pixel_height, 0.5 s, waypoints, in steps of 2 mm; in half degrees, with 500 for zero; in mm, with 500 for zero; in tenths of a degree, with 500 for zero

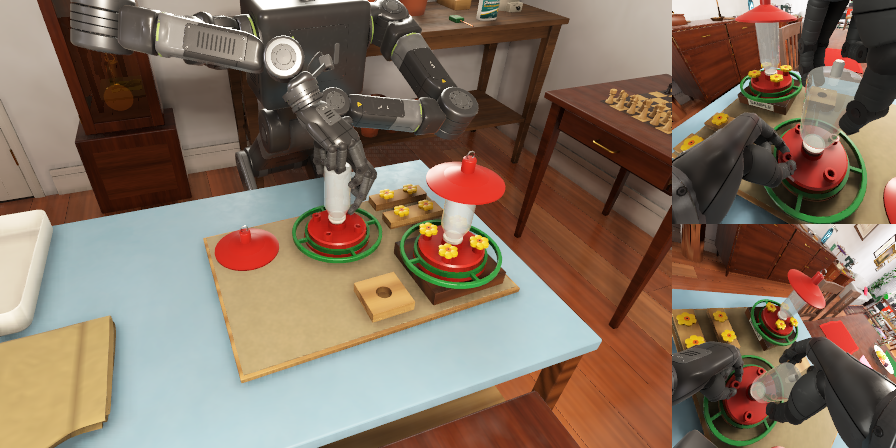R 7 443 730, -1 100 -1, 83 0 -56, 60, tips 15 9 124, 24 85 126, 7 84 126, -10 40 66, -21 39 59. L 26 550 773, -27 81 -51, -88 1 48, 3, tips 16 -35 124, 16 -60 126, 7 -45 62, -10 -43 56, -22 -42 51. Base. Camera 1405, 1 61 79, 100 -1 0

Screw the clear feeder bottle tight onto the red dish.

R337173481500472499501t500500500i500500500m500500500r500500499l500500500 L345208425501500500497t500485495i502515495m500500500r500500500l500500500
